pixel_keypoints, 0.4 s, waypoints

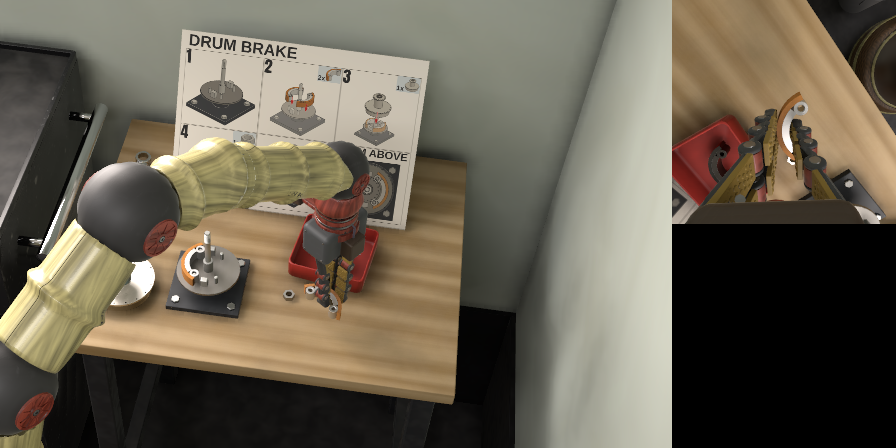R -10 107 1732, -6 66 75, -68 52 -51, 13. Base. Camera 1447, 7 -66 -75

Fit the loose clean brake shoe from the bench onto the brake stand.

R442483503446556499434559506 B500500500
